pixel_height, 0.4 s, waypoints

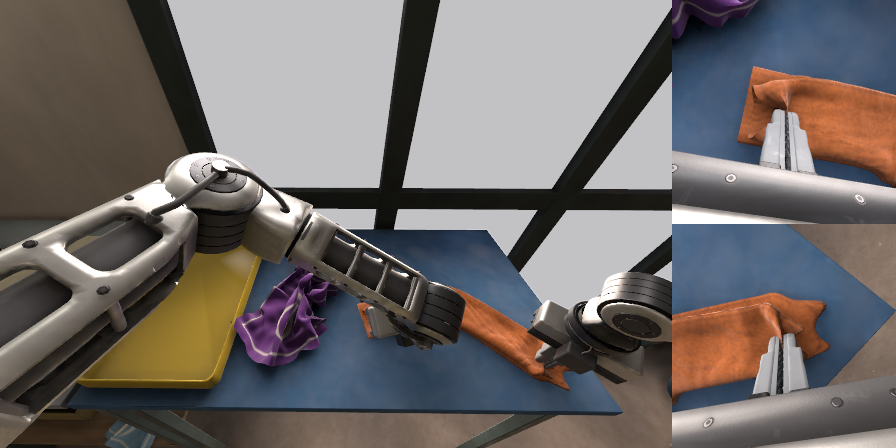R 381 458 178, 10 99 10, 73 0 -69, 3. L 101 456 257, -11 88 47, 97 0 23, 2. Base. Head 0 39. Camera 481, 0 63 78, 100 0 0

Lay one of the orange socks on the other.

R545358021500501500503 L384316023499501500498 B500500500 E500500
